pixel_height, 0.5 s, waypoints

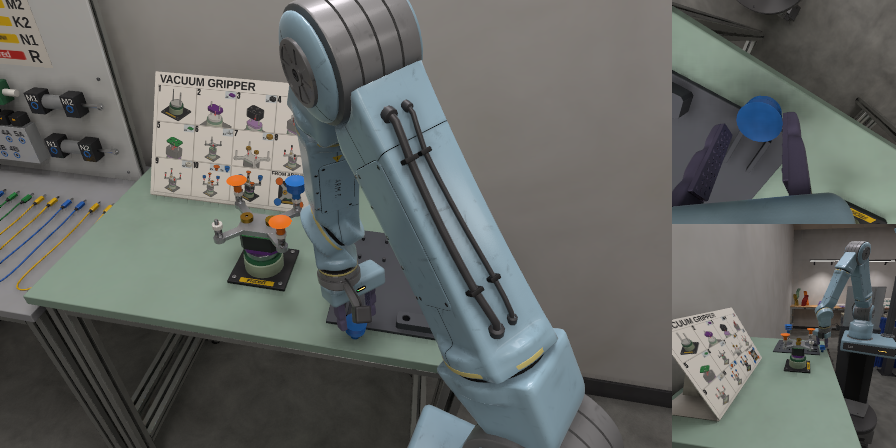R 24 599 485, 12 98 -17, -84 1 -55, 49. Base. Camera 651, 1 62 78, 100 -2 0

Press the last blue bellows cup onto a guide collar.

R345325041500500500494 B500500500
